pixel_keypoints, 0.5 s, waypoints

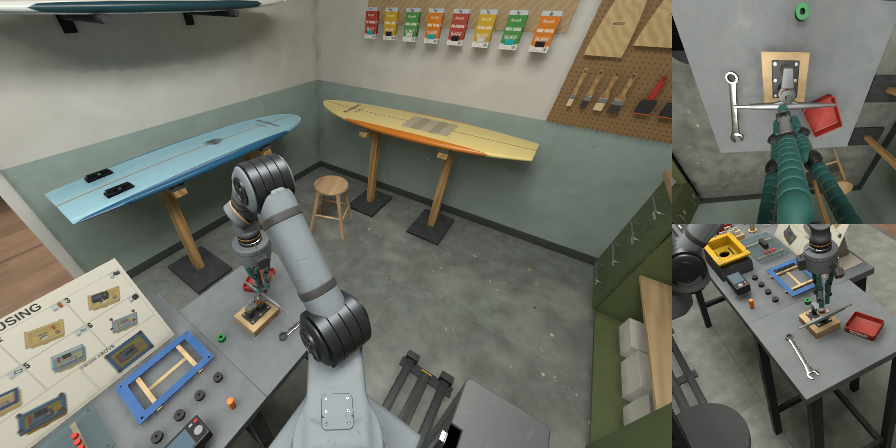R -236 197 896, 0 78 63, -99 7 -9, 16. Base. Camera 853, 0 -78 -63

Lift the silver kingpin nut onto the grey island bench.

R448551577455589565448586576 B500500500
